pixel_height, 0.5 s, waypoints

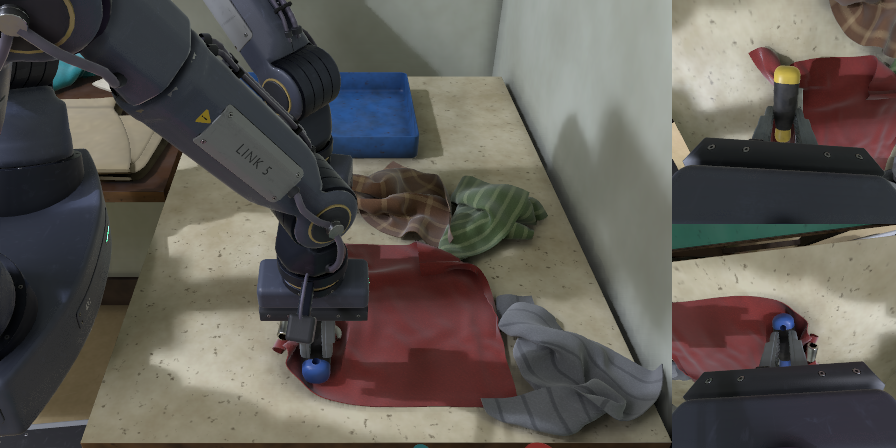R -22 571 552, 1 99 15, -100 1 1, 13. L -37 543 716, 1 100 8, 99 0 -17, 28. Base. Camera 611, 0 59 81, 100 0 0

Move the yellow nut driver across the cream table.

R315348035500500501500 L308230068500500500493 B500500500
